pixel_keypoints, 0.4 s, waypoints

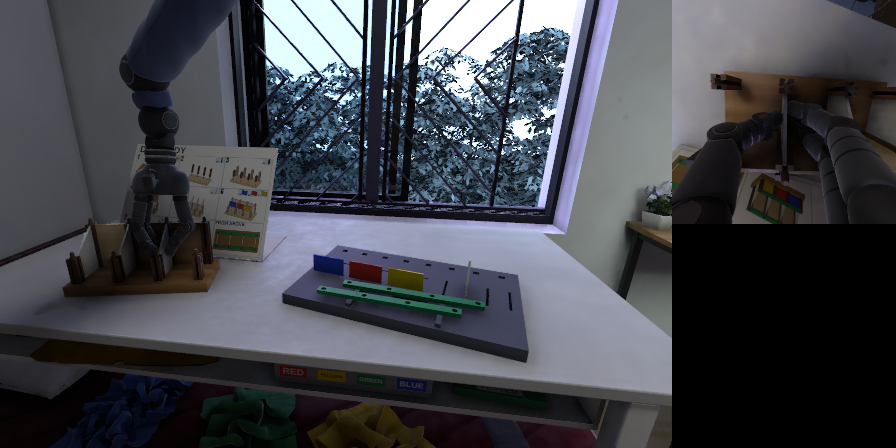R -372 49 765, -2 99 12, -100 -1 -10, 0, tips 0 -12 177, 15 11 178, -15 11 179. Base. Camera 367, 1 -95 -31

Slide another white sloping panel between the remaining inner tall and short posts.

R326449501336532502321532500t500492500i500506500m500510500 B500500500
